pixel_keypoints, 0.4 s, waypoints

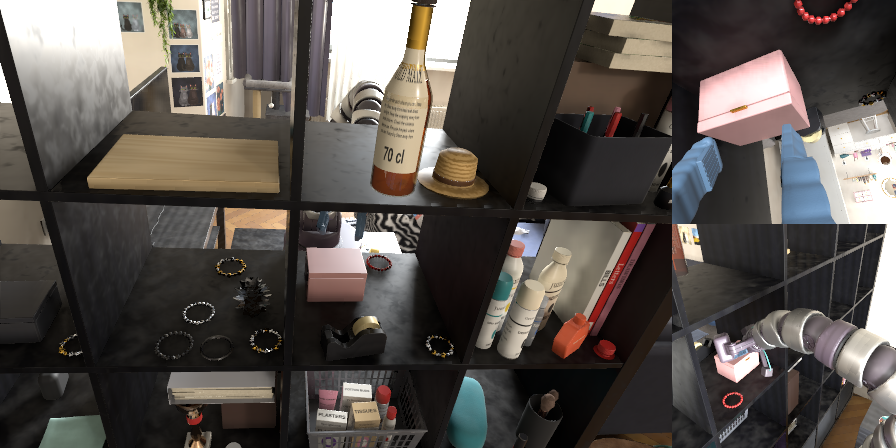R 44 23 1030, -13 94 -33, 99 11 -8, 69. Camera 660, 9 -86 -51

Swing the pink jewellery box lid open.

R526452493501518489539525487
